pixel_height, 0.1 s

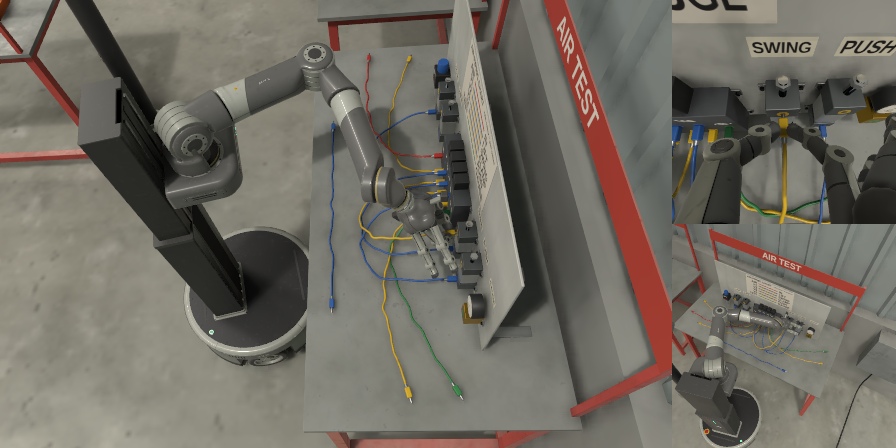R 199 1204 653, 65 76 -6, -9 0 -100, 6, tips 0 -16 175, 30 126 155, 0 13 178, -30 125 157. Base. Camera 1368, -7 87 49, 100 8 0

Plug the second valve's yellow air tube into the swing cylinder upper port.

R446229164500500500494t500530483m500454471r500503497 B500500500
